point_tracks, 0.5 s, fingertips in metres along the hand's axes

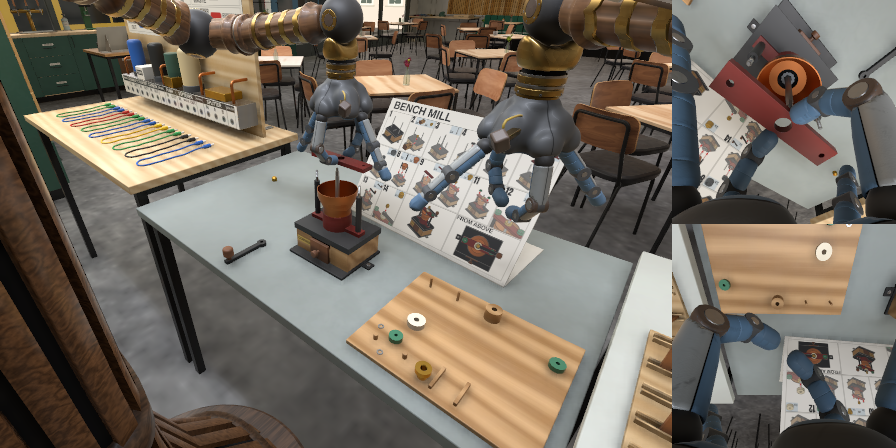R 272 -21 600, 0 85 52, -6 -52 85, 18, tips 0 -19 163, 146 0 157, 0 19 162, -146 0 158. L 10 -143 848, 0 85 52, -67 39 -64, 26, tips 0 22 162, 125 0 173, 0 -23 162, -127 0 173. Base. Camera 1343, 0 -85 -52
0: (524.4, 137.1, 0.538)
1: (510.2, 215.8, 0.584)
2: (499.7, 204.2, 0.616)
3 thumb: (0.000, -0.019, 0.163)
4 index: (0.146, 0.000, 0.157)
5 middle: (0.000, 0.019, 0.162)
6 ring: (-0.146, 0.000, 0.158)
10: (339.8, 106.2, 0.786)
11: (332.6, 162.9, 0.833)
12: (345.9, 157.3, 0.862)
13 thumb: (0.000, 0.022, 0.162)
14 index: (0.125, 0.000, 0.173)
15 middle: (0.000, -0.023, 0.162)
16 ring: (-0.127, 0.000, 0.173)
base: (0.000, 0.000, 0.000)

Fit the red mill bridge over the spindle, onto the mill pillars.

0: (524.8, 137.3, 0.537)
1: (510.4, 216.0, 0.584)
2: (499.9, 204.4, 0.616)
6 ring: (-0.145, 0.000, 0.158)
10: (336.7, 111.4, 0.786)
11: (332.1, 166.8, 0.839)
12: (341.2, 162.9, 0.858)
13 thumb: (0.000, 0.010, 0.154)
14 index: (0.130, 0.000, 0.170)
15 middle: (0.000, -0.006, 0.150)
16 ring: (-0.128, 0.000, 0.172)
